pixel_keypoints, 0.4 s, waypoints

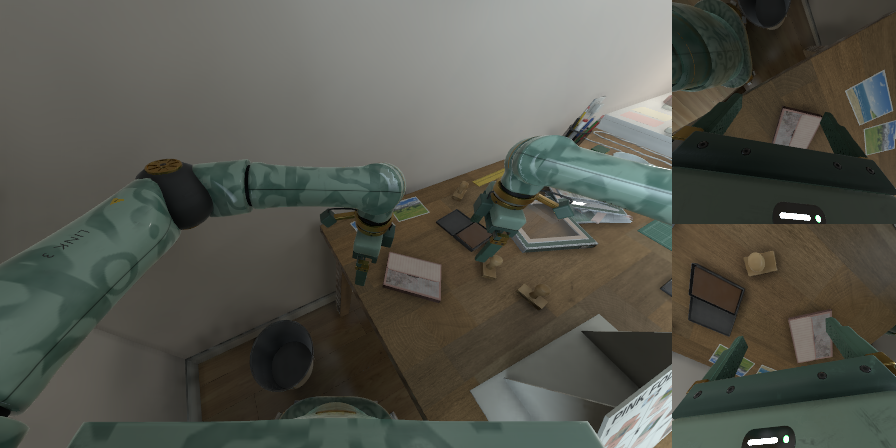R 340 29 532, 1 65 76, -29 73 -62, 110. L 68 78 516, 0 65 76, 27 -73 62, 110. Base. Head 0 50. Camera 589, 0 -64 -77

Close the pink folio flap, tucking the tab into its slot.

done
